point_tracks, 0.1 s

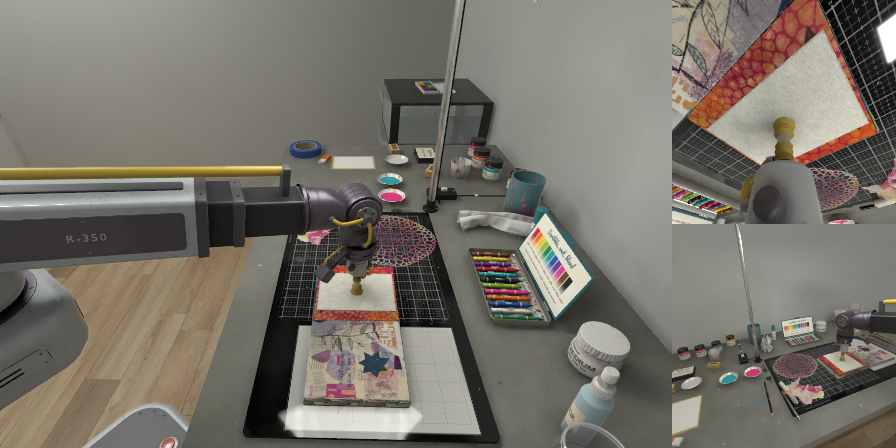R 41 133 765, 1 84 55, -89 -24 39, 40. Camera 553, -1 -83 -55
0: (356.7, 241.0, 0.700)
1: (369.8, 295.0, 0.754)
2: (342.1, 285.7, 0.777)

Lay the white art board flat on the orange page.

0: (366.9, 230.3, 0.678)
1: (379.4, 287.0, 0.732)
2: (351.0, 277.1, 0.756)
